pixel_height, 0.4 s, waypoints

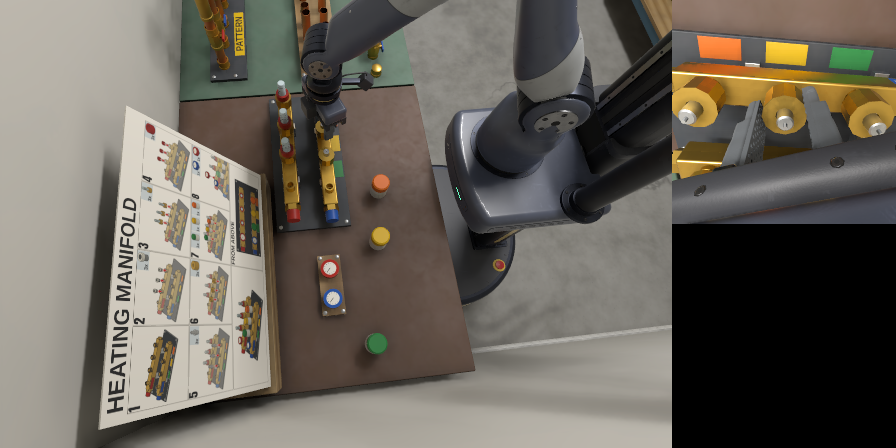R -6 717 469, 0 100 0, 47 0 -88, 34. Base. Camera 801, 3 95 31, 100 -3 0

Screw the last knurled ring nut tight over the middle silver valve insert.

R322127085500538500491 B500500500
